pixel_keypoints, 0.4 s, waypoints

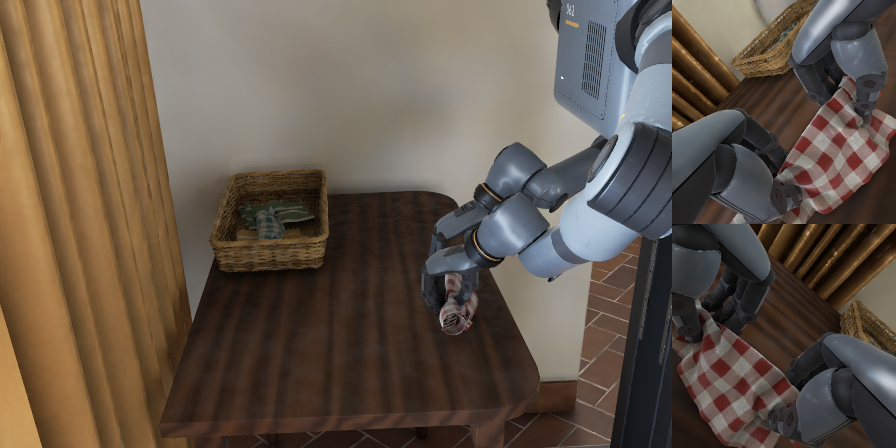R 221 87 1257, 3 92 40, -100 3 3, 6, tips 16 34 124, 24 58 124, 6 55 123, -13 56 122. L 195 133 1158, 5 87 50, 84 24 -50, 7, tips 19 -35 123, 25 -61 126, 6 -54 123, -13 -51 121. Base. Camera 648, -4 -92 -40

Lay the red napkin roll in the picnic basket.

R614470513616558512606559512t502513496i499494498m500500500r500497499 L609514515612605515601600513t500490497i499511496m500500500r500500500
